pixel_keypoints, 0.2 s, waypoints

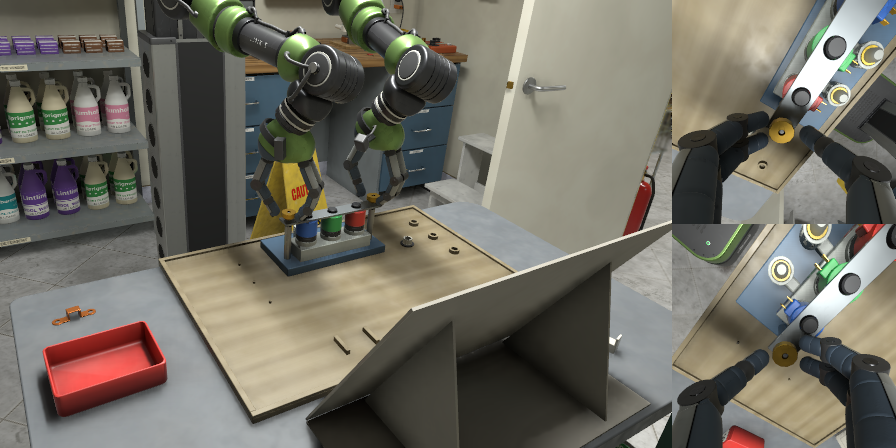R -80 -25 926, -2 90 45, 98 10 -16, 28, tips 0 -23 145, 12 23 146, -12 22 146. L 67 -58 1012, -7 89 45, -84 -29 45, 29, tips 0 24 145, 12 -22 146, -12 -22 146. Base. Camera 523, 7 -89 -45

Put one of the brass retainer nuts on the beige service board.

R450372499439474499464478501t500504500i500496500m500495500 L542356500526447498546456501t500496500i500504500m500504500 B500500500
